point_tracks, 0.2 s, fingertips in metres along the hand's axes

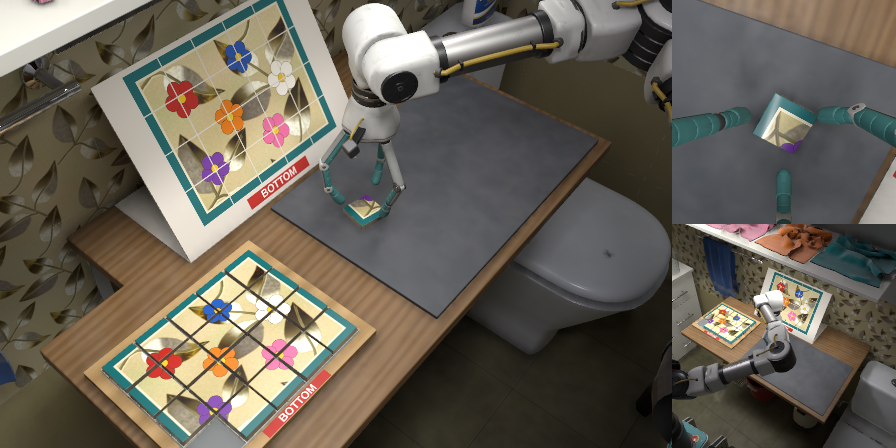R 49 -45 1133, -1 67 75, -60 -60 52, 69, tips 0 -41 199, 35 21 199, -36 20 199. Base. Camera 859, 1 -67 -74
0: (369.0, 138.9, 1.044)
1: (383.1, 211.3, 1.110)
2: (348.5, 179.3, 1.157)
3 thumb: (0.000, -0.041, 0.199)
4 index: (0.035, 0.021, 0.199)
5 middle: (-0.036, 0.020, 0.199)
base: (0.000, 0.000, 0.000)

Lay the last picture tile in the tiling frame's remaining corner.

0: (366.4, 146.0, 1.056)
1: (381.6, 217.5, 1.121)
2: (346.8, 186.2, 1.169)
